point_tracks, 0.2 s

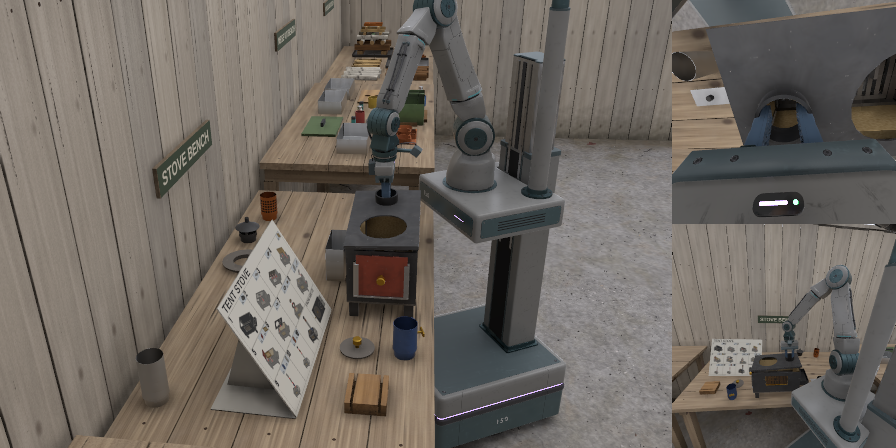R 142 -74 1806, 8 87 49, -14 49 -86, 30. Base. Camera 1625, -2 -90 -43
0: (384.0, 157.4, 1.747)
1: (386.3, 192.7, 1.827)
2: (385.0, 200.9, 1.784)
base: (0.000, 0.000, 0.000)

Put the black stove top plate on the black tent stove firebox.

0: (384.2, 156.1, 1.750)
1: (386.7, 191.1, 1.834)
2: (385.0, 201.4, 1.774)
